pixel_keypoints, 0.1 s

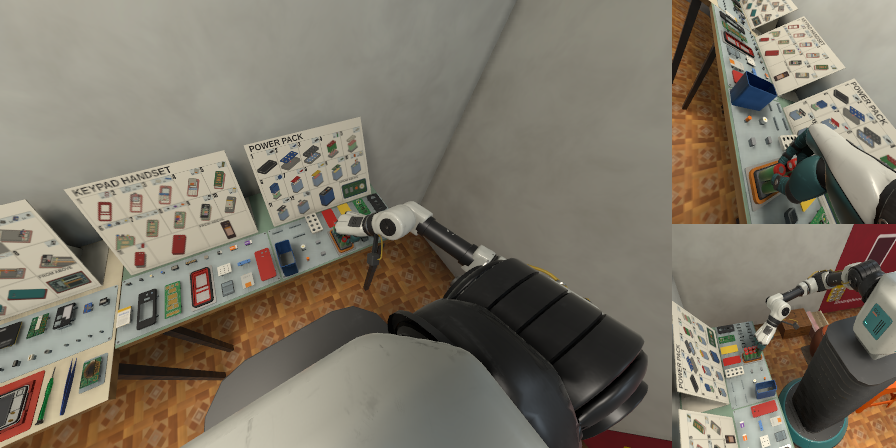R 28 48 726, -8 40 91, -93 -37 8, 6, tips 16 32 124, 16 61 125, 7 45 63, -10 43 56, -22 42 51. Base. Head -29 54. Camera 1506, 0 -58 -82

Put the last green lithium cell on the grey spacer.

R510494509509521504505518504t501508498i501492497m500499500r500499500l500500500 B500500500 E501500
